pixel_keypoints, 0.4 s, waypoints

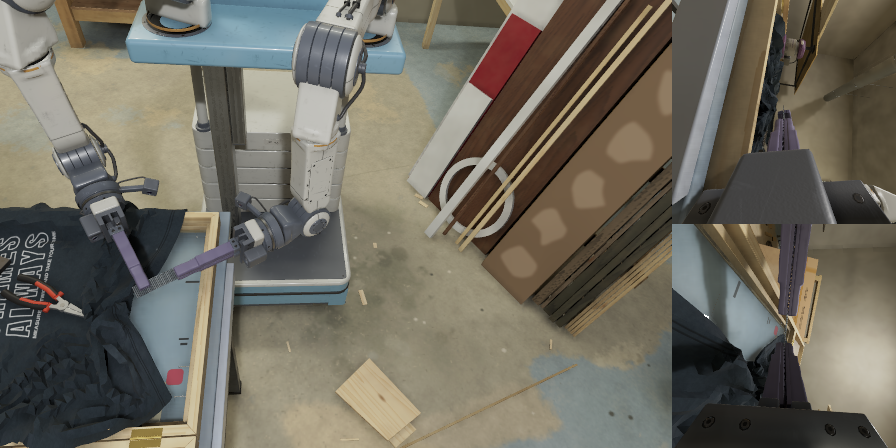R -305 92 704, 51 84 -18, 29 -37 -88, 1. L -250 77 728, -81 39 -43, 24 -45 -86, 1. Camera 702, 10 -63 -77

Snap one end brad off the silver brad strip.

R273491498305589495303585501 L417521505353562510353568503
